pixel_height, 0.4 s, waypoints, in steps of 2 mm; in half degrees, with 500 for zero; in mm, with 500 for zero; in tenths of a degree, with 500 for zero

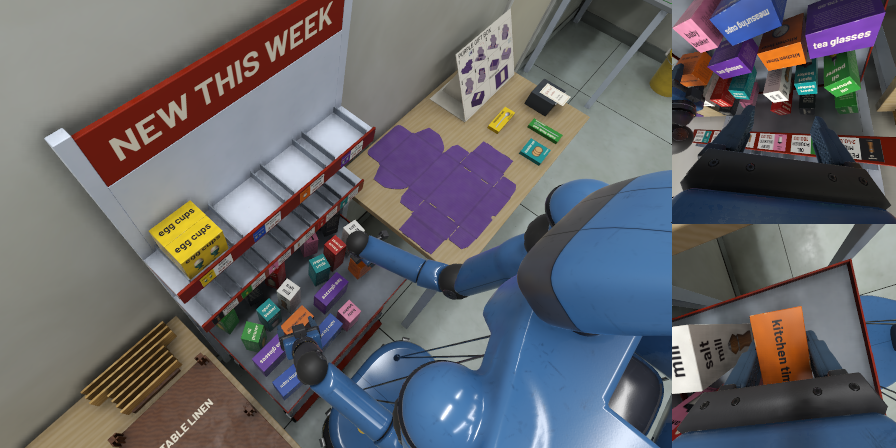R 206 1387 634, 25 94 22, 66 0 -75, 60. L -31 1206 326, -21 74 63, -95 0 -31, 79. Base. Camera 2160, 6 87 48, 100 -7 0

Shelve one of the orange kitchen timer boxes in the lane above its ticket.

R369261390500564499498 L295326477 B500500500
